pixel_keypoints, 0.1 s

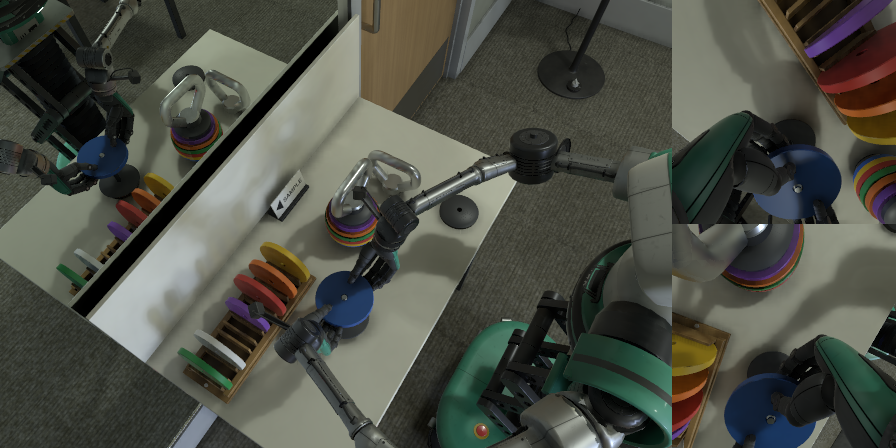R 42 121 1196, -60 75 28, 44 2 90, 14, tips 15 33 123, 21 63 126, 4 62 126, -13 63 122, -28 60 109. L -19 188 1159, 46 -46 76, 24 -76 -60, 11, tips 16 -40 123, 21 -67 127, 4 -66 126, -13 -66 123, -28 -65 109. Base. Camera 1240, -4 -49 -87

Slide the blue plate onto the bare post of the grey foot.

R551523503514583501522581505t500498500i499501499m500501499r500501500l500502500 L463682505493621503490639506t499503501i499500500m500499500r500499500l500499500 B500500500
